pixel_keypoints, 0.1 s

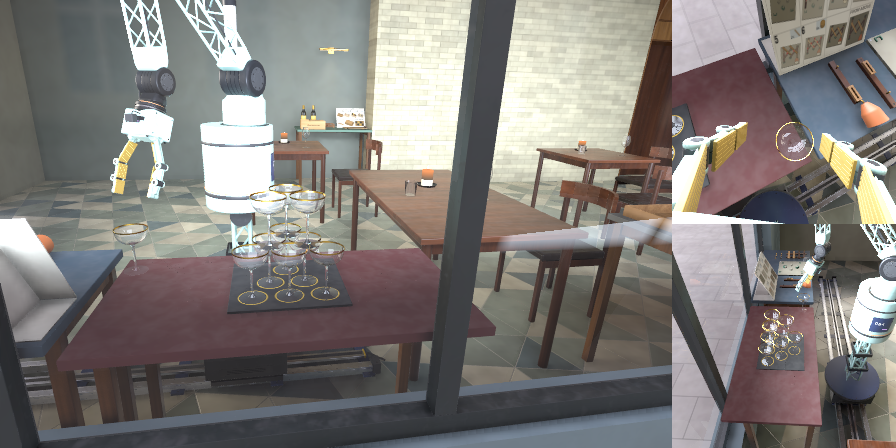R -604 -100 1250, -16 99 -5, -92 -13 37, 130. Base. Camera 1340, 3 -95 -31

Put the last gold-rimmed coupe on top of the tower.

R303409516313471516279460519 B500500500
